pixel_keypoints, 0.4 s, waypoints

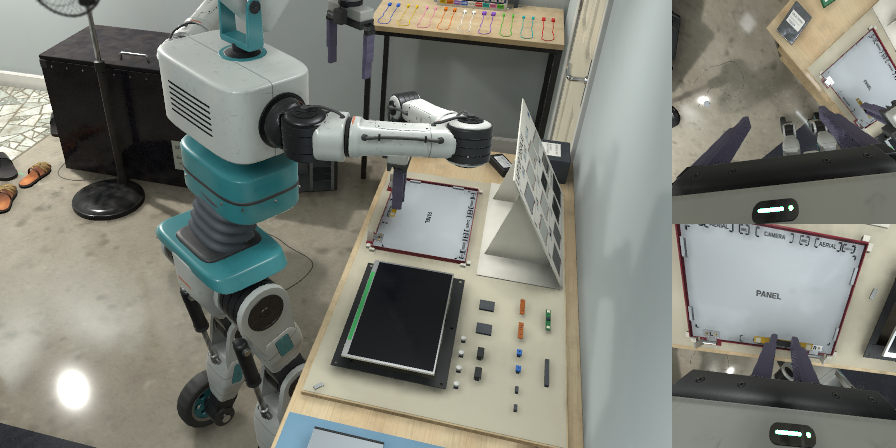R 156 -59 1683, -1 82 57, -26 55 -79, 25. L 35 -423 1795, -1 82 58, 64 45 -62, 128. Base. Camera 1003, 1 -82 -58

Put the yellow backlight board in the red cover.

R556401533554456530552468534 L513197500 B500500500
